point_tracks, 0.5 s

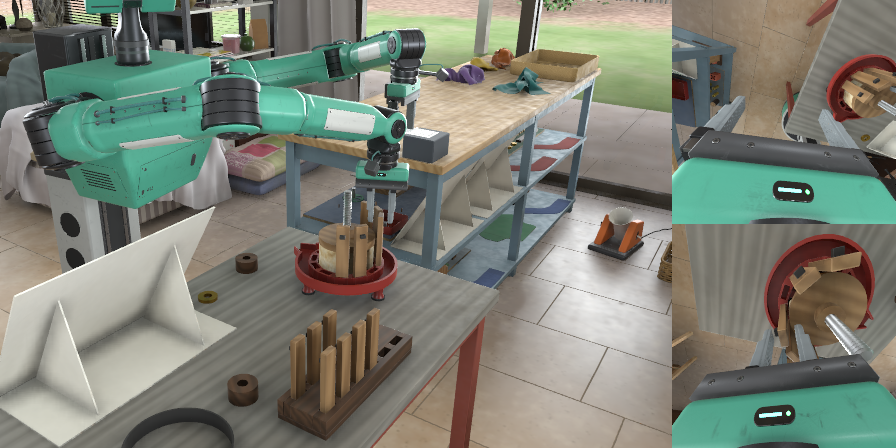R 99 -17 1473, -1 91 41, -99 -7 13, 32. L 164 -236 1664, -2 92 40, -44 35 -83, 110. Base. Camera 768, 2 -91 -41
0: (381.8, 163.9, 1.424)
1: (391.4, 216.1, 1.470)
2: (367.9, 214.5, 1.477)
10: (403.4, 80.6, 1.616)
11: (391.0, 135.0, 1.611)
12: (409.5, 122.7, 1.718)
base: (0.000, 0.000, 0.000)

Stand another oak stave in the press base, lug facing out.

0: (382.4, 147.1, 1.365)
1: (392.3, 202.4, 1.409)
2: (368.0, 200.2, 1.419)
10: (403.3, 80.5, 1.616)
11: (390.9, 135.0, 1.611)
12: (409.4, 122.7, 1.718)
